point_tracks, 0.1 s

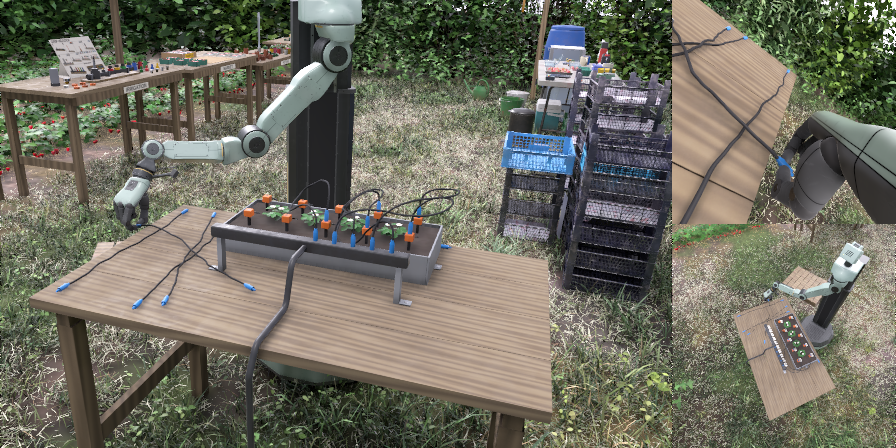R -648 17 1899, -5 94 33, -39 29 -87, 0, tips 23 43 128, 25 66 130, 8 54 76, -13 51 68. Base. Camera 1507, 3 -93 -38
0: (132.1, 192.7, 1.859)
1: (136.8, 227.3, 1.908)
2: (132.5, 229.2, 1.891)
3: (0.023, 0.043, 0.128)
4: (0.025, 0.066, 0.130)
5: (0.008, 0.054, 0.076)
6: (-0.013, 0.051, 0.068)
base: (0.000, 0.000, 0.000)

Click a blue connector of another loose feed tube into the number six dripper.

0: (129.4, 183.5, 1.835)
1: (134.1, 218.8, 1.883)
2: (129.7, 220.6, 1.866)
3: (0.027, 0.066, 0.115)
4: (0.029, 0.044, 0.115)
base: (0.000, 0.000, -0.001)
